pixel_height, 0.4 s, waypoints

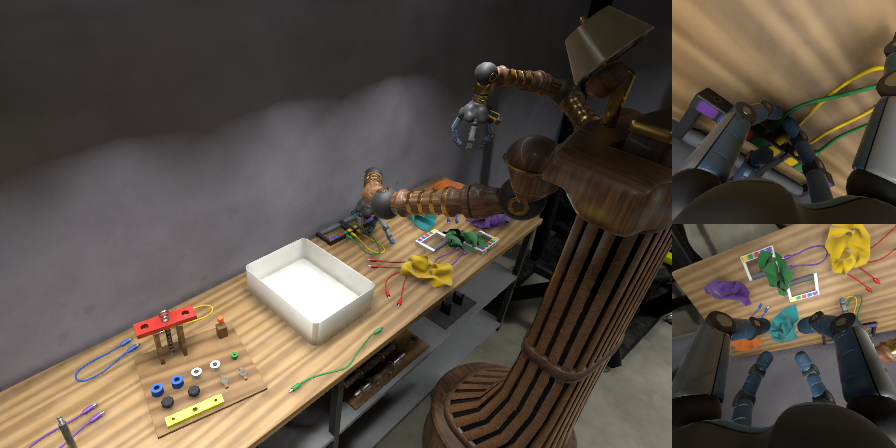R 573 686 1701, 2 100 8, -96 -1 28, 60, tips 0 -40 179, 40 0 179, 0 39 179, -39 0 179. L 205 1152 1739, -1 100 0, 70 0 -72, 163, tips 0 149 154, 16 0 178, 0 -34 132, -10 0 177. Base. Camera 1170, 3 54 84, 100 -5 0

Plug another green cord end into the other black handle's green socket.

R469143483500500500501t500500500i500500500m500500499r500500500 L366230017500500500501t500500500i485500491m500500500r516499489 B500500500
